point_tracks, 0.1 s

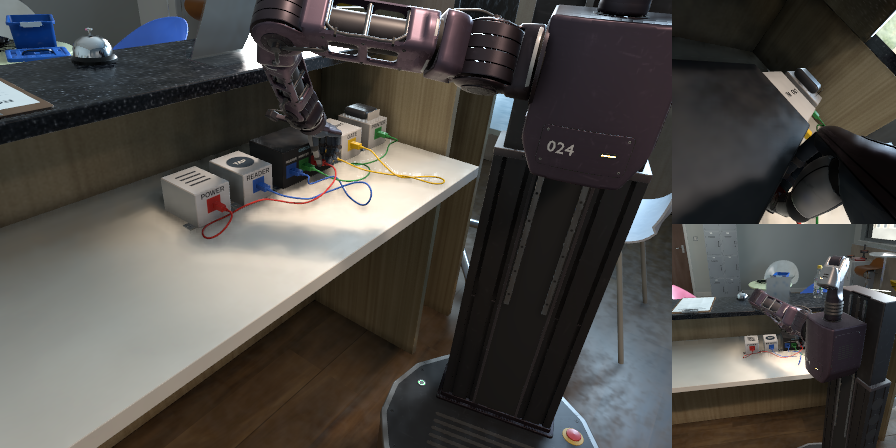R -34 -156 1166, 2 82 58, 50 -51 70, 8, tips 10 25 106, 17 47 107, 4 45 109, -11 38 102, -23 40 92. Base. Camera 1257, 4 -86 -51
0: (318.7, 109.4, 1.097)
1: (317.8, 159.8, 1.156)
2: (323.9, 155.0, 1.175)
3: (0.010, 0.025, 0.106)
4: (0.017, 0.047, 0.107)
5: (0.004, 0.045, 0.109)
6: (-0.011, 0.038, 0.102)
7: (-0.023, 0.040, 0.092)
base: (0.000, 0.000, 0.000)

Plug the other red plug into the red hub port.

0: (321.7, 110.8, 1.093)
1: (321.5, 160.7, 1.155)
2: (325.8, 157.2, 1.169)
3: (0.015, 0.047, 0.099)
4: (0.017, 0.035, 0.102)
5: (0.004, 0.033, 0.103)
6: (-0.010, 0.039, 0.102)
